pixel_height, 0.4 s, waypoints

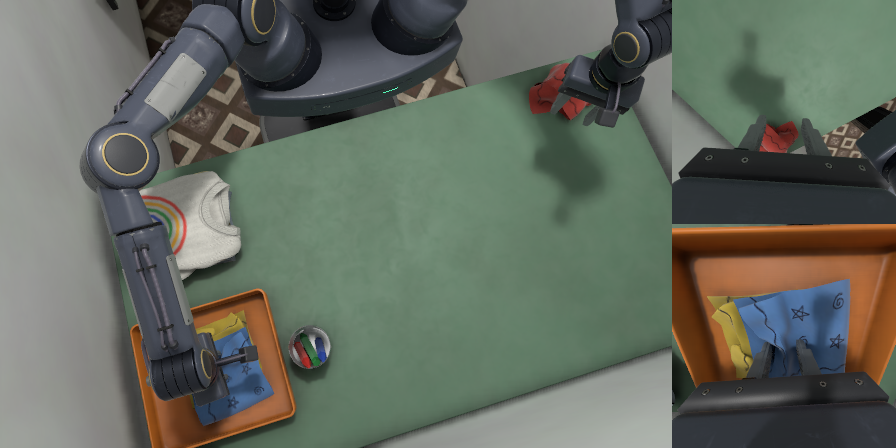R -226 962 -26, 0 100 0, 36 0 -93, 35. L 424 812 419, 0 100 1, -92 0 39, 50. Base. Camera 984, 0 97 25, 100 0 0

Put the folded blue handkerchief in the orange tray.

R216363021500500500515 L572111172
